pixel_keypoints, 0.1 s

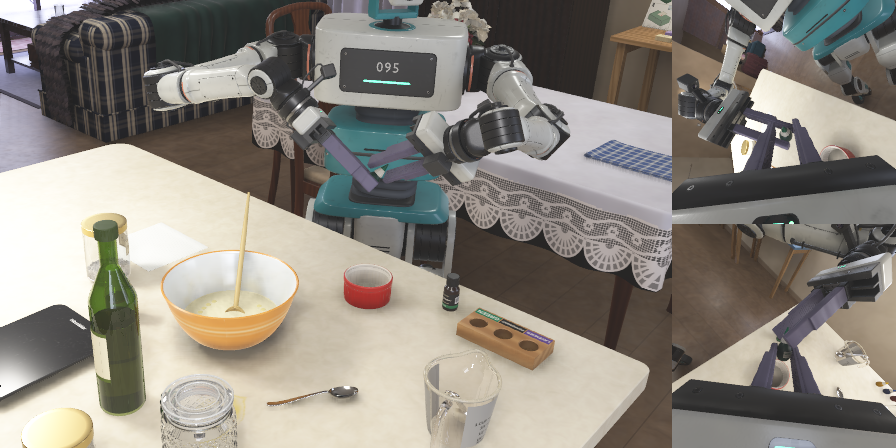R 61 -74 1400, 69 72 1, -10 11 -99, 24. L 84 -99 1396, -66 18 73, 66 59 46, 32. Base. Camera 749, 4 -90 -44

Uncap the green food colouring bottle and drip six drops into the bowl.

R487365500533436498532438502 L596389500555429500537402500 B500500500
